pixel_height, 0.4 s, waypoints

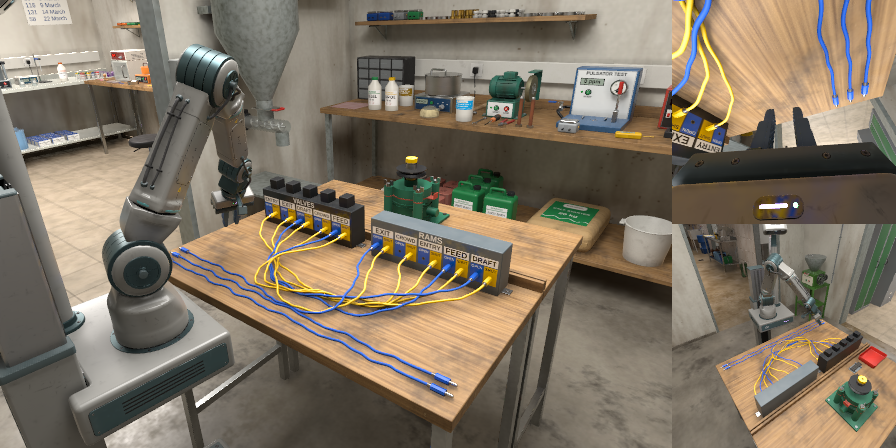R -332 543 1261, -25 87 42, -86 0 -51, 22. Base. Camera 664, -1 41 91, 100 4 0

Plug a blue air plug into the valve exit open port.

R187234065500462501500 B500500500
